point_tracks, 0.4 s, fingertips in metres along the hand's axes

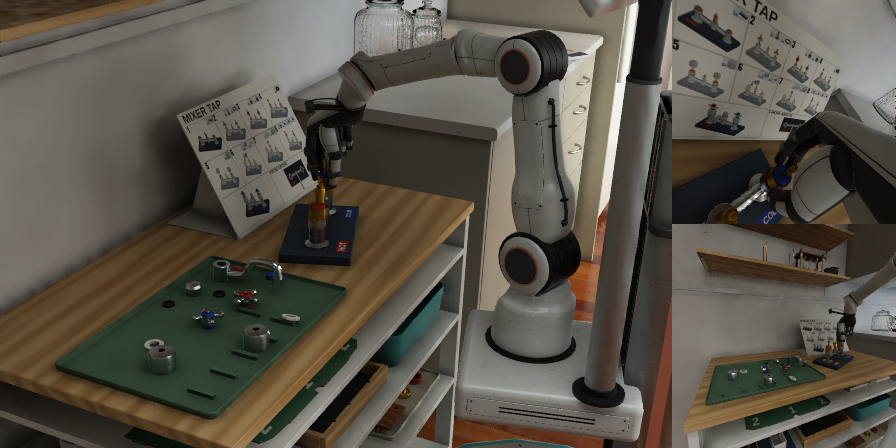R -22 -110 2119, 1 92 39, -43 -35 83, 38, tips 21 37 176, 33 96 178, 9 96 178, -14 57 94, -31 55 85. Base. Camera 857, 1 -92 -40
0: (324.6, 123.6, 2.072)
1: (330.6, 178.6, 2.095)
2: (319.8, 170.7, 2.143)
3 thumb: (0.021, 0.037, 0.176)
4 index: (0.033, 0.096, 0.178)
5 middle: (0.009, 0.096, 0.178)
6 ring: (-0.014, 0.057, 0.094)
7 little: (-0.031, 0.055, 0.085)
base: (0.000, 0.000, 0.000)

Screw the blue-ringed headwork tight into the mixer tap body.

0: (325.6, 122.8, 2.072)
1: (334.5, 176.9, 2.102)
2: (316.2, 170.7, 2.138)
5 middle: (0.009, 0.095, 0.178)
6 ring: (-0.014, 0.057, 0.093)
7 little: (-0.030, 0.055, 0.085)
